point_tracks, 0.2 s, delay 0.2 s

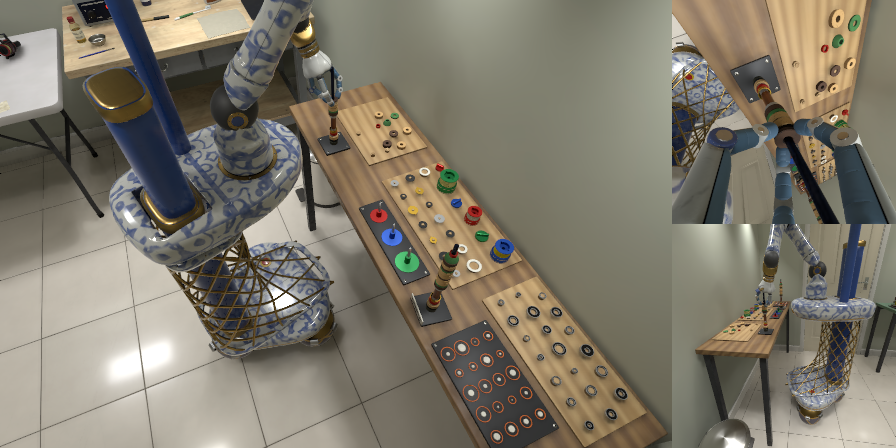R -15 -392 1270, 38 69 61, 82 6 -57, 25, tips 0 -16 144, 19 11 147, -21 10 147. Base. Camera 1760, -1 -59 -81
0: (314.1, 61.7, 1.196)
1: (324.3, 98.4, 1.283)
2: (335.9, 96.7, 1.257)
3: (0.000, -0.016, 0.144)
4: (0.019, 0.011, 0.147)
5: (-0.021, 0.010, 0.147)
base: (0.000, 0.000, 0.000)

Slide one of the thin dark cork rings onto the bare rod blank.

0: (313.9, 63.5, 1.201)
1: (325.9, 99.6, 1.283)
2: (333.6, 98.5, 1.266)
3: (-0.001, -0.014, 0.143)
4: (0.003, 0.005, 0.140)
5: (-0.002, 0.006, 0.139)
